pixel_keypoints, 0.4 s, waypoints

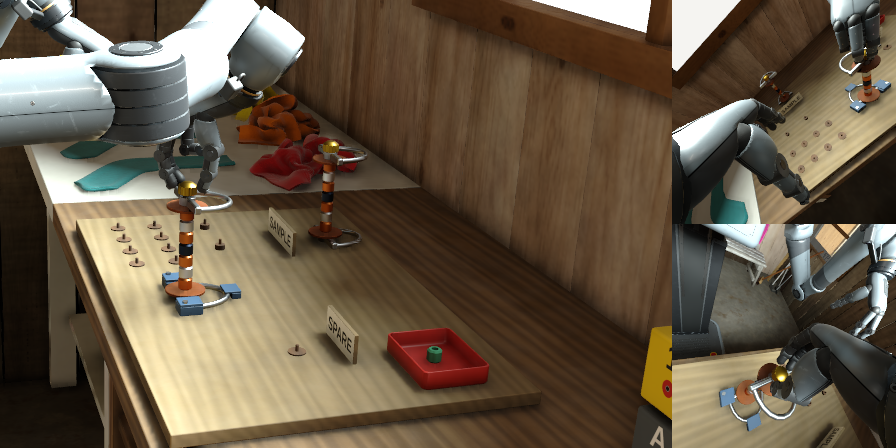R -198 -60 1512, -7 94 32, -90 -20 39, 28, tips 17 25 123, 26 69 125, 6 69 125, -13 40 66. L -365 -177 1687, -7 95 31, -97 0 -24, 96, tips 17 13 122, 29 -106 123, 6 -107 125, -18 -107 121. Base. Camera 630, 7 -95 -32

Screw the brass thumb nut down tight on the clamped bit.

R356305502370435511338434492t500500500i500499500m500499500r500500500 L259205500 B500500500
